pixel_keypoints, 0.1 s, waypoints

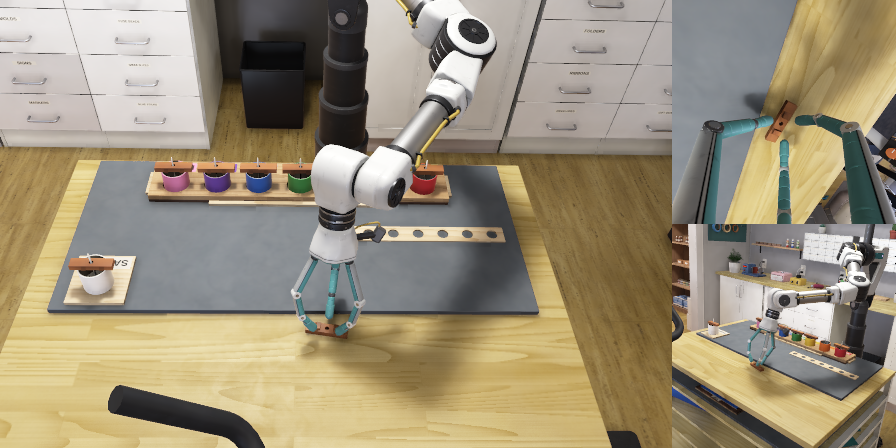R -16 175 1118, -8 87 48, -13 47 -87, 39, tips 0 -26 199, 22 13 199, -22 13 199. Base. Camera 1818, 3 -69 -72

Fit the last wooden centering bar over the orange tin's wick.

R495568505492641499488663511t500510500i492495500m508495500 B499500500
